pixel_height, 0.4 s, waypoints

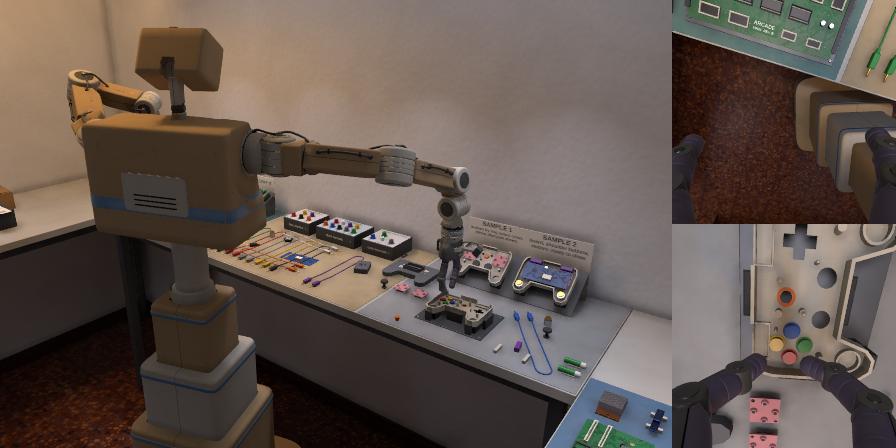R 309 724 1441, 0 100 0, -59 0 -80, 26, tips 0 -22 146, 0 21 147. L -605 591 1894, 0 100 0, 94 0 -34, 126, tips 0 75 146, 0 -74 147. Base. Camera 793, 0 35 94, 100 0 0

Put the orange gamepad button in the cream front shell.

R405297064501484500501t500500500i500501500 L159193202500500500500 B500500500
